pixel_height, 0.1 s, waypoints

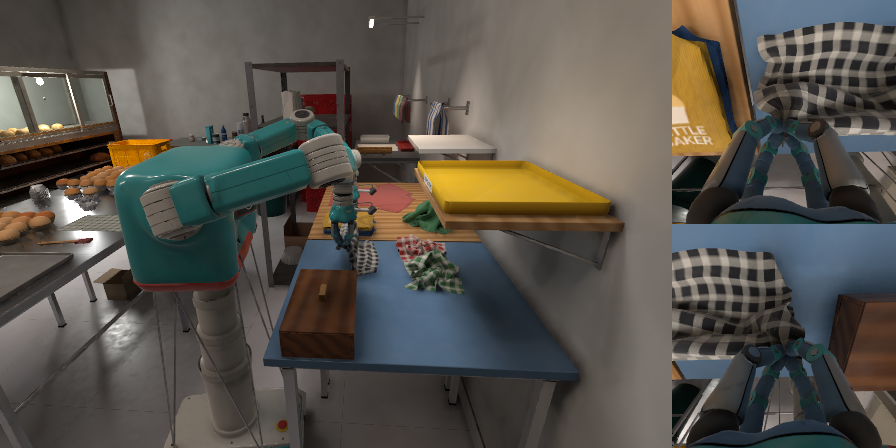R 14 449 960, -1 100 -1, -78 -1 -63, 0, tips 0 -6 122, 10 0 123, 0 7 122, -4 0 121. L 34 451 1164, -2 100 0, 63 1 -78, 3, tips 0 8 122, 8 0 123, 0 -8 123, -9 0 123. Base. Camera 567, -1 38 93, 100 2 0

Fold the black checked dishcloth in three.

R355226168500500499500t500528476i459500459m500463462r534500465 L358204166500494499497t500472476i462500462m500539459r538500462 B500500499
